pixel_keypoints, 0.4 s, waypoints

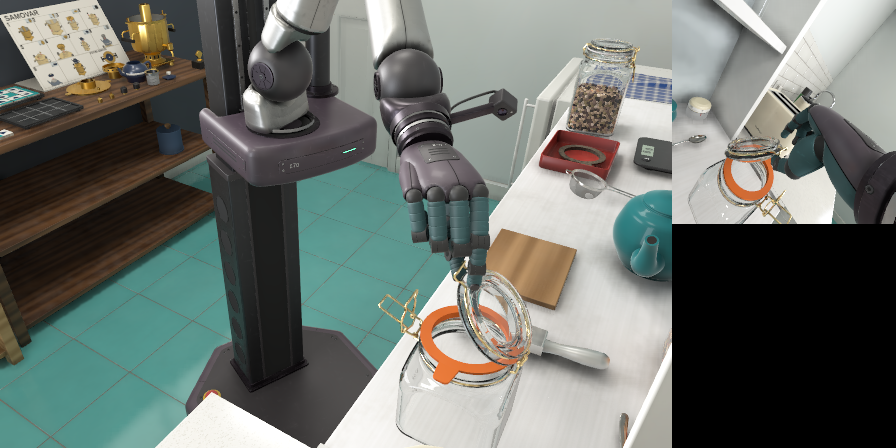R 128 47 535, 10 99 7, 7 6 -100, 19, tips 15 23 124, 15 70 125, 6 44 74, -10 40 66, -21 39 60. Base. Camera 543, 0 -84 -54

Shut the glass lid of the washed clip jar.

R615400541606574524610580535t500501501i500500500m500500500r500500500l501500500 B500499500
